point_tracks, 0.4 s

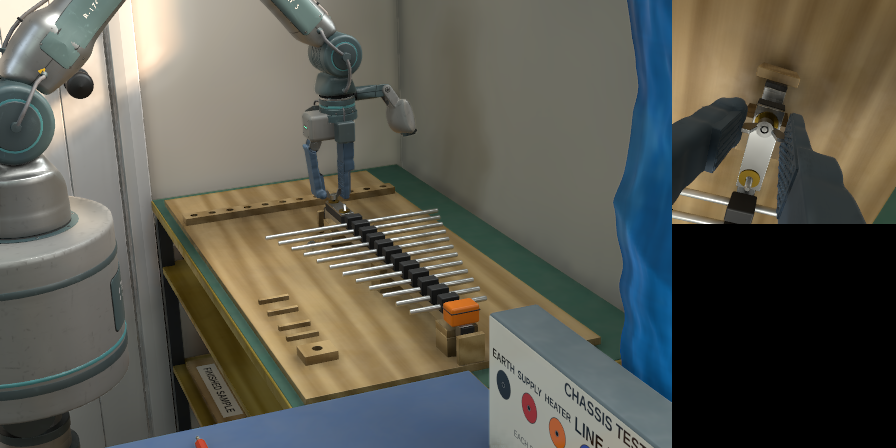R 9 -60 2007, 4 94 33, 94 -15 30, 30. Base. Camera 707, -5 -94 -33
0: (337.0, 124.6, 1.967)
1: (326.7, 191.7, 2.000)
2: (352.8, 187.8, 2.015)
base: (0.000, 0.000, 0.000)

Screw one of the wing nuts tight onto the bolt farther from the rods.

0: (335.5, 129.6, 1.956)
1: (329.9, 193.4, 2.007)
2: (347.6, 196.8, 1.983)
